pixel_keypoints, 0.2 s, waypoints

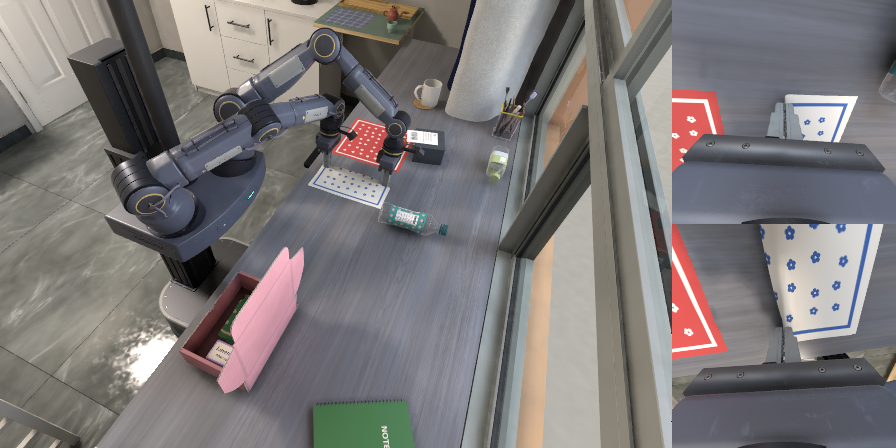R -32 -222 1357, -8 73 68, -40 60 -69, 2. L 175 -147 1300, -8 73 68, -40 60 -69, 2. Base. Camera 891, 4 -66 -75

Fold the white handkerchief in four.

R493365500493405503488412496 L555393501548441497550432505 B500501500
